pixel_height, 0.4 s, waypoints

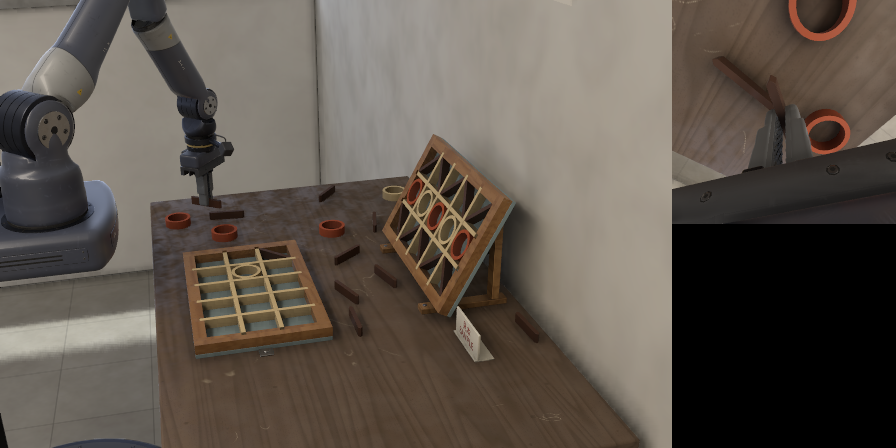R -312 697 1731, 0 100 0, -40 0 -92, 7. Base. Camera 755, -1 41 91, 100 2 0

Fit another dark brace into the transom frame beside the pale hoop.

R207221061499509500493
